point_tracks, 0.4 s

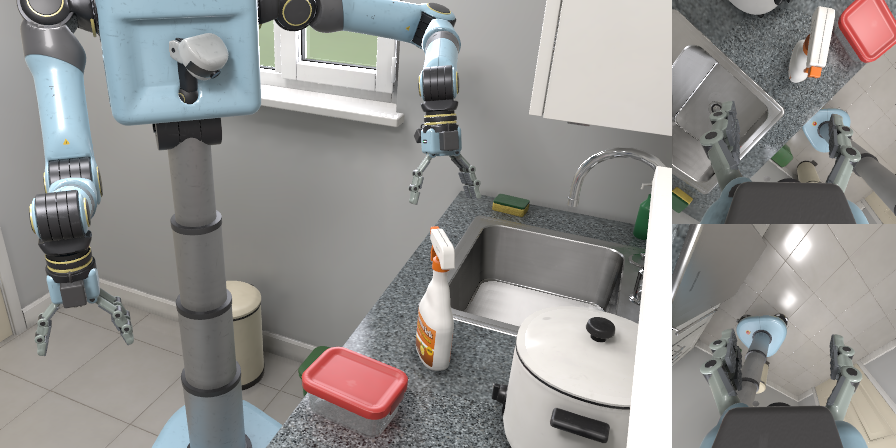R -395 192 1012, -1 89 46, -94 14 -30, 104. L 215 -45 1271, 7 99 15, -96 10 -24, 104. Camera 827, 1 -89 -46
0: (73.0, 279.8, 0.957)
1: (126.8, 336.4, 1.030)
2: (44.0, 351.7, 0.993)
10: (440.3, 139.9, 1.253)
11: (413.9, 203.3, 1.256)
12: (471.3, 197.4, 1.286)

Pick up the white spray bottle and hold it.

0: (72.9, 279.8, 0.957)
1: (126.7, 336.4, 1.030)
2: (43.9, 351.7, 0.993)
10: (423.0, 148.3, 1.230)
11: (400.5, 209.0, 1.186)
12: (463.6, 205.3, 1.208)
